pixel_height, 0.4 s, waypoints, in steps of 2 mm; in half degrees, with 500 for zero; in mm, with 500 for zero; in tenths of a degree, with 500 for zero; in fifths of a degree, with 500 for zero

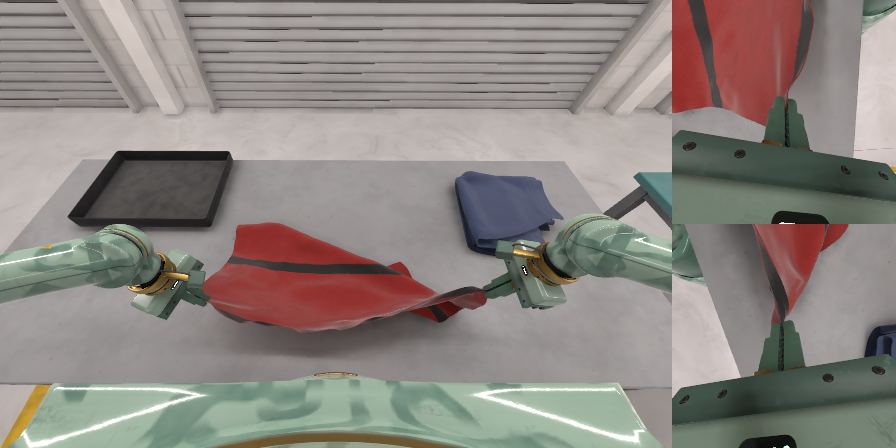R 321 521 203, -25 97 5, 0 -5 100, 3. L -283 541 194, 18 98 4, -37 11 -92, 2. Base. Head 0 54. Camera 1493, 0 81 58, 100 0 0

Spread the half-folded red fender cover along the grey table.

R496272507503500501497 L190277499502492494498 B500500500 E501500
